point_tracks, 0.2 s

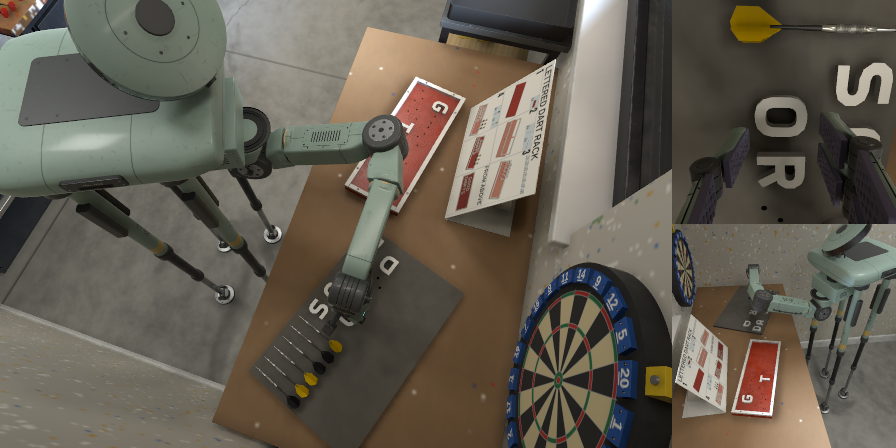R 32 227 1015, 3 36 93, -78 -57 25, 55. Base. Camera 1096, -3 -37 -93
0: (347.4, 302.5, 0.903)
1: (359.0, 319.7, 1.006)
2: (336.0, 301.6, 1.025)
base: (0.000, 0.000, 0.000)

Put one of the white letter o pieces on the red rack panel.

0: (346.1, 306.9, 0.909)
1: (357.8, 324.0, 1.011)
2: (334.9, 305.9, 1.030)
